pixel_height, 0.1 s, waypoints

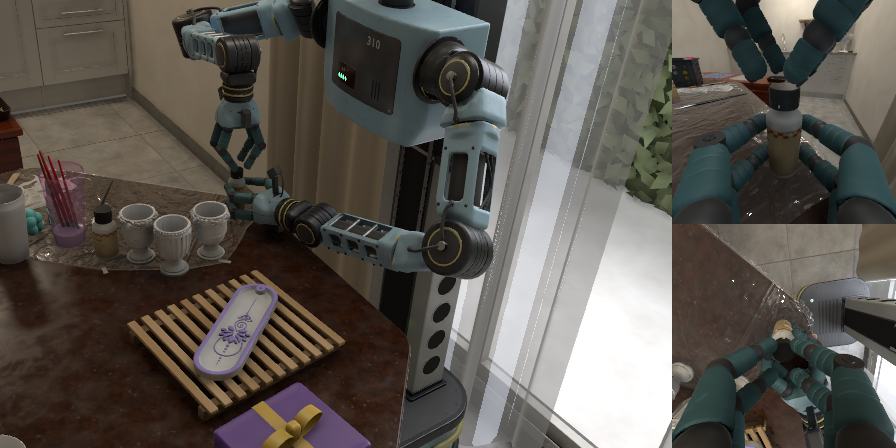R -148 668 1307, 0 100 0, 88 0 47, 12, tips 18 -14 131, 19 14 131, -19 14 131, -19 -14 131. L -147 743 1305, -75 10 65, 65 0 76, 26, tips 19 21 130, 19 -21 130, -19 -21 130, -19 21 130. Camera 786, 4 52 85, 100 -8 0

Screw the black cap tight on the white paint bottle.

R242164114500462500501t500499500i500500500m500500501r500500500 L237192042500500500485t500488496i500522491m500522491r500479492
